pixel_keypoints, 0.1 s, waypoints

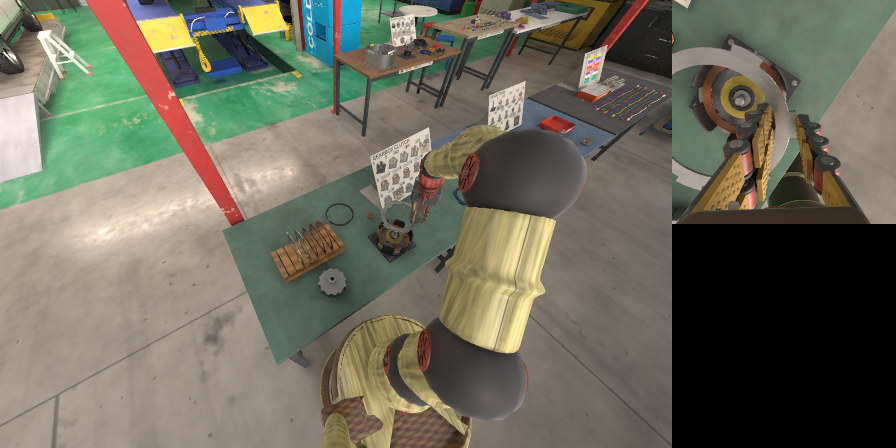R 322 -25 879, 12 53 84, 92 26 -30, 22. Base. Camera 929, 0 -59 -81

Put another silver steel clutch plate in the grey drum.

R584485602574509584578511592 B500500500
